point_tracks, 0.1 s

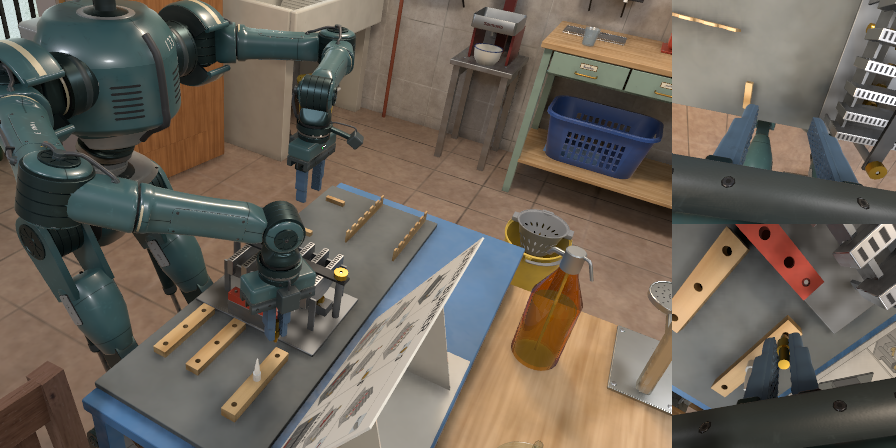R -100 177 940, -10 83 55, 85 -22 48, 12. L -55 -70 1158, -10 83 56, -48 45 -75, 50. Base. Camera 759, 10 -83 -56
0: (277.9, 272.9, 0.874)
1: (266.3, 331.8, 0.933)
2: (283.5, 325.9, 0.948)
10: (312.5, 135.7, 1.092)
11: (299.0, 196.0, 1.132)
12: (316.6, 182.2, 1.185)
base: (0.000, 0.000, 0.000)

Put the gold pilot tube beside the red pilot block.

0: (270.0, 246.5, 0.886)
1: (262.0, 305.2, 0.948)
2: (272.8, 301.8, 0.957)
10: (312.4, 135.7, 1.092)
11: (299.0, 195.9, 1.132)
12: (316.5, 182.2, 1.185)
